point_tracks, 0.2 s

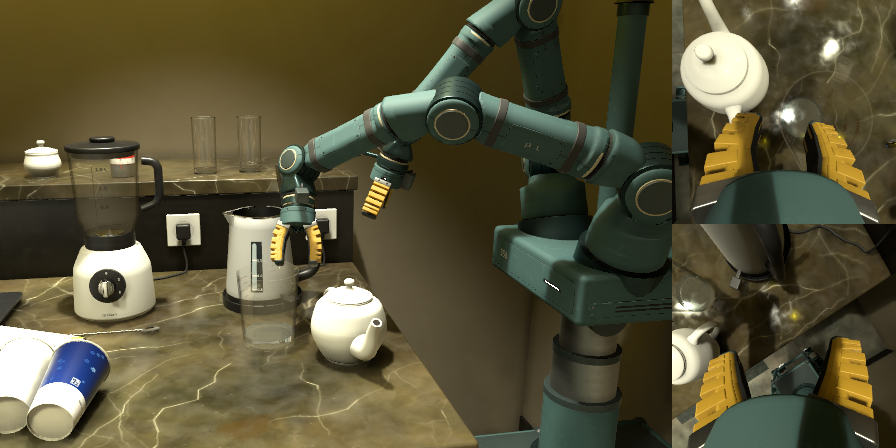R 84 -32 1397, -33 89 32, 26 -24 94, 77. L -77 68 1243, -2 96 -28, -100 -1 3, 47. Camera 533, 1 -97 -25
0: (393.4, 157.6, 1.359)
1: (368.7, 213.1, 1.352)
2: (377.8, 203.5, 1.442)
10: (297.7, 199.3, 1.276)
11: (278.3, 257.7, 1.244)
12: (312.5, 258.2, 1.242)

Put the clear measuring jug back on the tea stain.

0: (393.3, 157.6, 1.359)
1: (368.7, 213.1, 1.352)
2: (377.7, 203.6, 1.442)
10: (298.2, 212.1, 1.268)
11: (278.6, 271.1, 1.236)
12: (312.2, 271.9, 1.233)
